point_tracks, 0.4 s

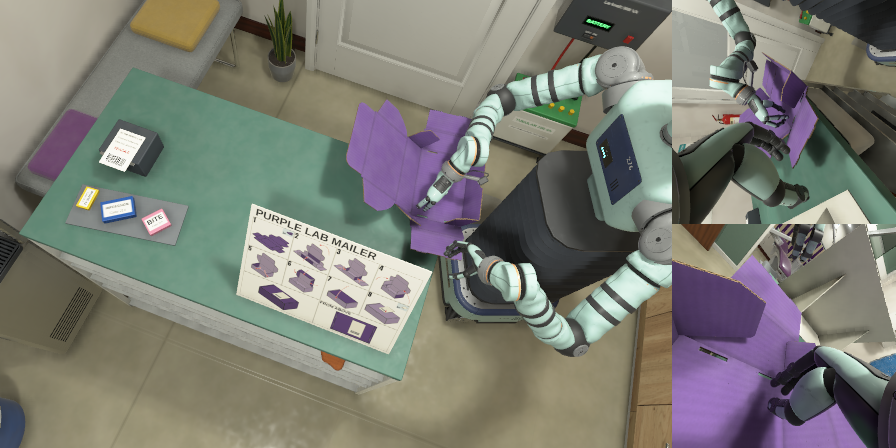R 256 -56 1337, -25 35 90, -65 63 -42, 13, tips 11 26 103, 21 50 107, 2 52 106. L 285 101 1162, -63 34 70, -5 88 -47, 45, tips 12 -11 105, 18 -68 106, 3 -68 105. Base. Camera 2101, 8 -38 -92
0: (444.4, 185.3, 1.228)
1: (428.4, 199.7, 1.344)
2: (421.8, 206.7, 1.330)
3: (0.011, 0.026, 0.103)
4: (0.021, 0.050, 0.107)
5: (0.002, 0.052, 0.106)
10: (492.3, 249.1, 1.078)
11: (451.3, 276.1, 1.147)
12: (449.4, 252.0, 1.178)
13: (0.012, -0.011, 0.105)
14: (0.018, -0.068, 0.106)
15: (0.003, -0.068, 0.105)
base: (0.000, 0.000, 0.000)

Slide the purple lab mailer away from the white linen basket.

0: (449.5, 176.7, 1.233)
1: (433.2, 190.5, 1.350)
2: (426.3, 199.8, 1.333)
3: (0.012, 0.021, 0.104)
4: (0.018, 0.057, 0.106)
5: (0.003, 0.057, 0.105)
10: (492.1, 249.2, 1.079)
11: (451.1, 276.2, 1.147)
12: (449.3, 252.0, 1.178)
13: (0.012, -0.010, 0.105)
